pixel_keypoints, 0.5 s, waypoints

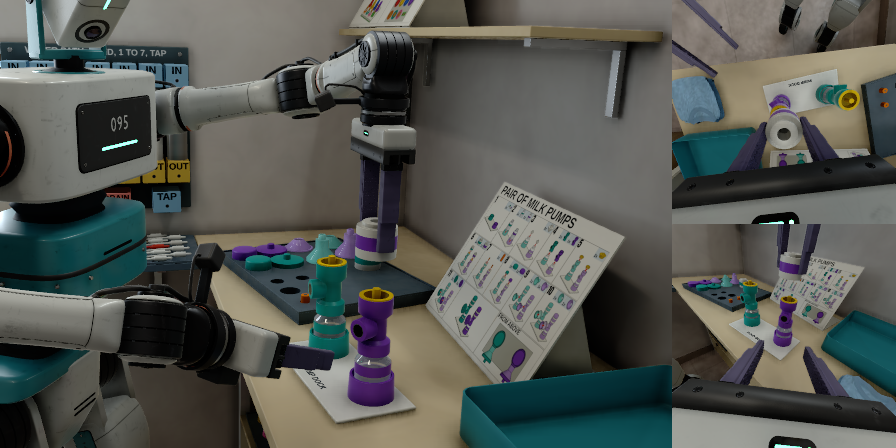R -49 160 904, 49 23 84, 83 17 -53, 73. L 59 19 1040, -4 97 25, -32 -25 91, 59. Base. Camera 529, 3 -97 -25

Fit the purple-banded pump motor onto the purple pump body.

R403675501 L545431501532543495548564505 B500500500
